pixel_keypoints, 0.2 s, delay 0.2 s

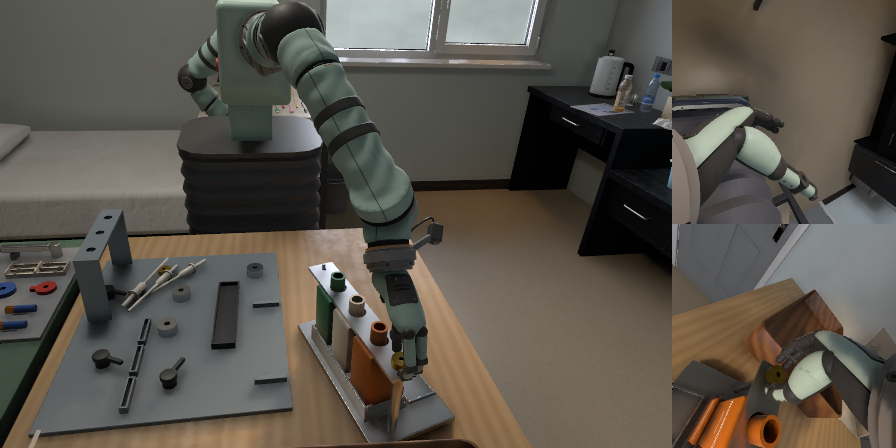R 85 171 618, -4 87 48, 19 48 -86, 30, tips 13 18 104, 20 60 105, 6 61 105. L -106 -152 1657, 89 32 -31, 2 -72 -70, 81, tips 13 10 103, 18 -89 104, 3 -90 105. Base. Camera 1469, 4 -88 -47

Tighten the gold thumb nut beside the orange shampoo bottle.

R576583500560680494570716506t500504500i500496500m500496500 L439418500 B500500500
